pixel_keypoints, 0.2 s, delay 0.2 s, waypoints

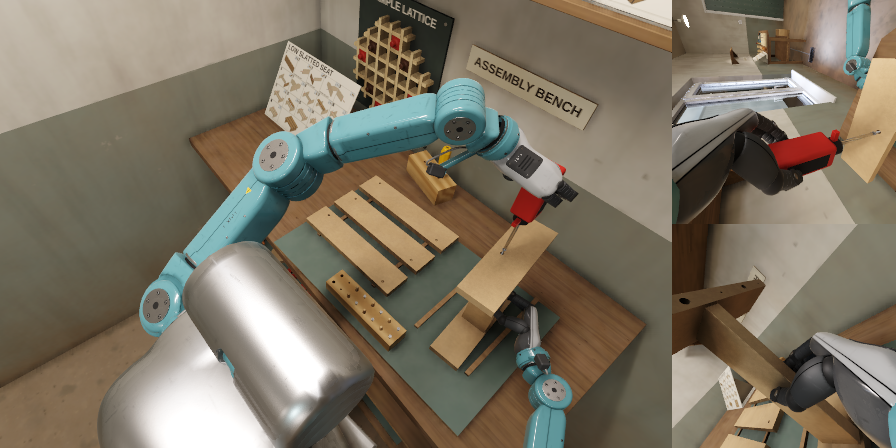R 358 166 896, -71 -54 45, 70 -55 45, 12, tips 12 31 124, 20 58 125, 4 58 125. L 338 -64 647, 56 7 82, -64 -59 49, 35, tips 15 -21 124, 23 -72 126, 6 -72 125. Base. Camera 959, 0 -64 -77

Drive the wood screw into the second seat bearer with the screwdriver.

R703658503651611506655603500t504535484i499481491m501485492 L689428518689438510709458522t506465487i499520494m500519493 B500501500
